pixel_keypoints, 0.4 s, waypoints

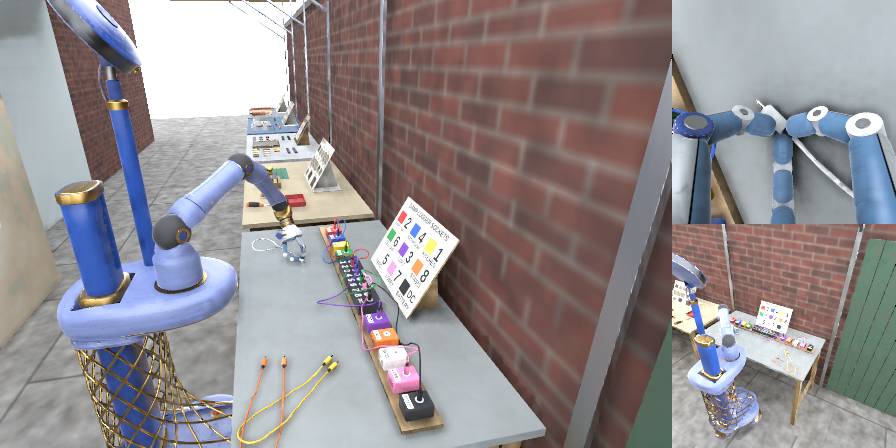R -148 148 1674, 36 93 -10, -49 28 82, 10, tips 0 -17 133, 11 5 133, -9 4 134. Base. Camera 1618, -2 -92 -38

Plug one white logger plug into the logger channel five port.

R453499491464538494462539488t500507496i491496494m509496493 B500500500
